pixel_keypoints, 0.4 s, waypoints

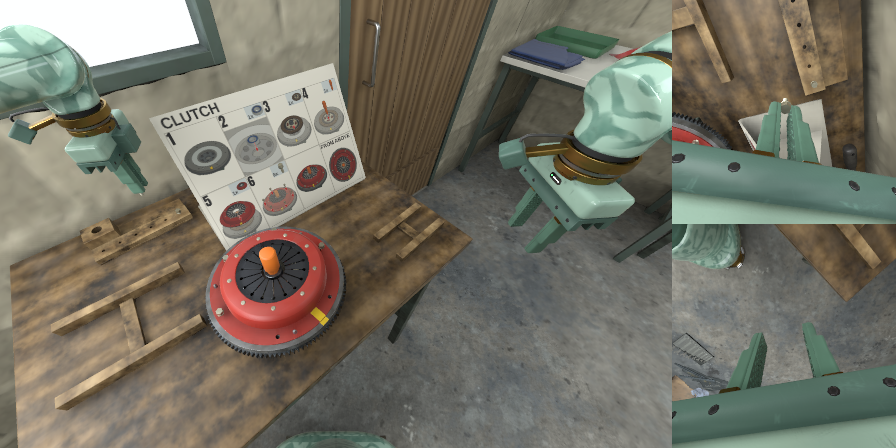R 288 12 405, 1 64 77, -8 -76 64, 40. L -381 -77 516, 0 63 78, -17 -77 62, 9. Base. Head 0 50. Camera 513, 0 -64 -77

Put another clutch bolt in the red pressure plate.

R744416500 L270410278320494316317508320 B500500500
